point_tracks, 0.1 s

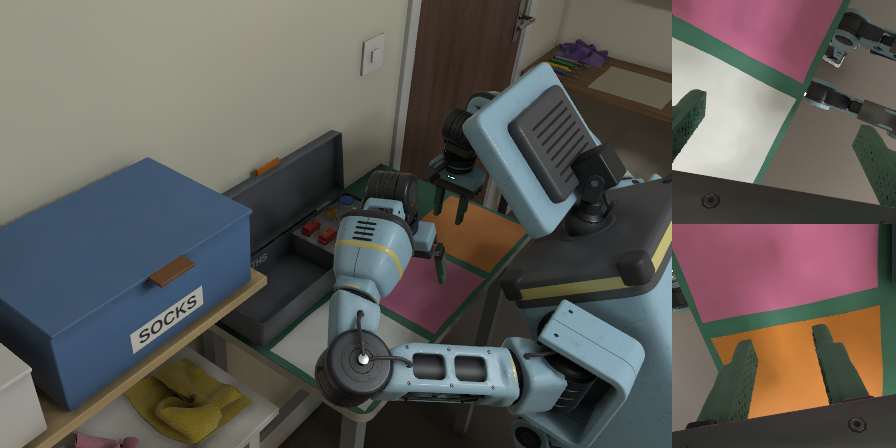R 246 -22 1475, -6 81 59, -80 -39 45, 42. L 140 89 1268, 22 68 70, 91 11 -39, 110. Base. Camera 966, 6 -81 -59
0: (456.8, 166.0, 1.404)
1: (460.2, 218.4, 1.461)
2: (435.2, 207.5, 1.489)
10: (399.8, 227.5, 1.184)
11: (443.2, 275.5, 1.242)
12: (377.1, 265.8, 1.293)
base: (0.000, 0.000, 0.000)

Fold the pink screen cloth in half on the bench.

0: (456.7, 166.1, 1.405)
1: (460.2, 218.6, 1.461)
2: (435.2, 207.7, 1.489)
10: (414.6, 220.1, 1.197)
11: (451.7, 275.1, 1.249)
12: (387.7, 258.5, 1.304)
